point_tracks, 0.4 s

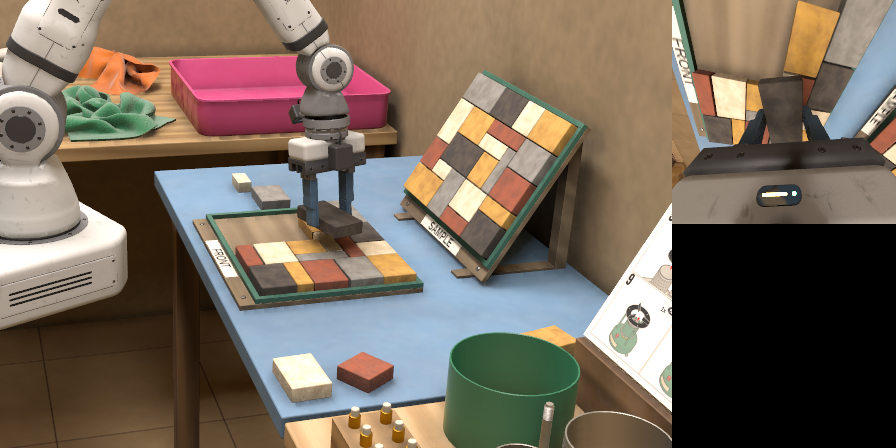R -10 -14 1624, 3 96 27, 81 -18 55, 50. Camera 661, 5 -93 -37
0: (325.8, 135.9, 1.591)
1: (309.1, 217.8, 1.604)
2: (346.9, 209.6, 1.643)

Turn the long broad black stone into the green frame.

0: (287.8, 131.2, 1.641)
1: (269.5, 208.6, 1.663)
2: (306.9, 205.4, 1.683)
